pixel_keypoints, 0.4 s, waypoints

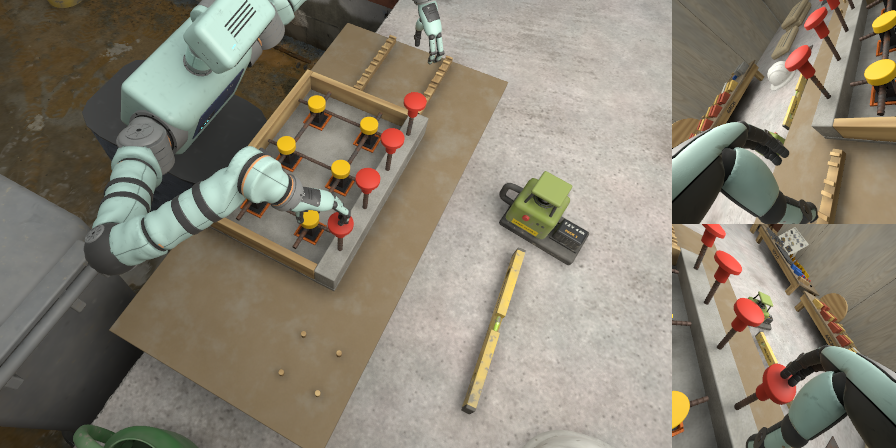R -29 -11 933, 4 47 88, 100 -4 -2, 66, tips 13 -1 105, 17 78 105, 4 77 104. L 222 -433 1200, 0 47 88, -45 -79 42, 54, tips 13 -6 104, 17 -73 105, 4 -73 105. Base. Camera 1217, 0 -47 -88

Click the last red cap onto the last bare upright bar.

R482434478458486479510485482t500490499i501512499m501519501 L597180500580226501597257498t500500500i500500500m500500500 B500500499
